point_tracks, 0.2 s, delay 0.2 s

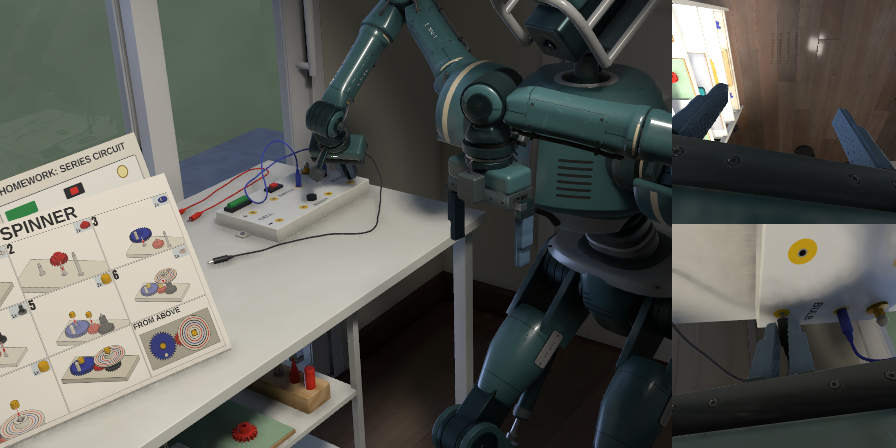R 26 -112 2118, 23 44 87, -95 -8 29, 10. L 212 27 1379, 6 91 41, 63 29 -72, 110. Base. Camera 1615, -6 -91 -41
0: (334.5, 141.6, 2.014)
1: (354.3, 170.9, 2.114)
2: (340.7, 169.9, 2.123)
10: (488.1, 161.4, 1.330)
11: (523.8, 257.0, 1.332)
12: (454.4, 228.6, 1.426)
base: (0.000, 0.000, 0.000)

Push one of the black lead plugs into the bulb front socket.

0: (335.1, 148.6, 2.023)
1: (352.1, 178.5, 2.123)
2: (343.1, 177.9, 2.129)
10: (487.6, 161.5, 1.330)
11: (523.4, 257.0, 1.332)
12: (454.0, 228.7, 1.427)
